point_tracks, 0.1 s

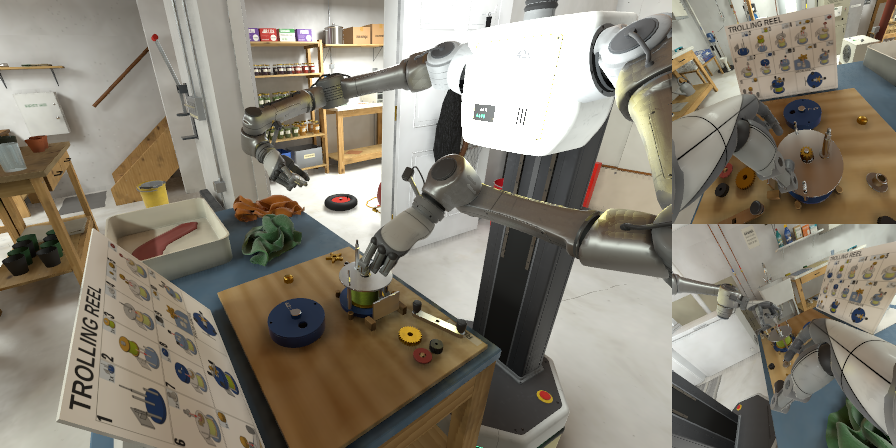R -84 -124 939, 84 51 18, -6 43 -90, 21, tips 15 24 122, 17 77 124, 7 47 80, -11 43 71. L 82 88 674, -26 71 65, 69 -33 64, 28, tips 15 -20 123, 16 -81 124, 7 -47 80, -11 -44 71. Base. Camera 498, -4 -90 -43
0: (270.4, 158.6, 0.917)
1: (307.3, 178.7, 0.958)
2: (305.3, 183.1, 0.920)
3: (0.015, 0.024, 0.122)
4: (0.017, 0.077, 0.124)
5: (0.007, 0.047, 0.080)
6: (-0.011, 0.043, 0.071)
10: (395.9, 224.2, 0.596)
11: (380.9, 260.0, 0.690)
12: (366.9, 269.5, 0.659)
13: (0.015, -0.020, 0.123)
14: (0.016, -0.081, 0.124)
15: (0.007, -0.047, 0.080)
16: (-0.011, -0.044, 0.071)
base: (0.000, 0.000, 0.000)

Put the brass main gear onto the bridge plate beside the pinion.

0: (270.4, 158.7, 0.917)
1: (307.4, 178.8, 0.958)
2: (305.4, 183.2, 0.921)
3: (0.016, 0.024, 0.122)
6: (-0.011, 0.044, 0.071)
10: (402.2, 233.6, 0.575)
11: (391.1, 268.3, 0.672)
12: (372.6, 278.1, 0.643)
13: (0.014, -0.017, 0.124)
14: (0.016, -0.084, 0.125)
15: (0.007, -0.047, 0.079)
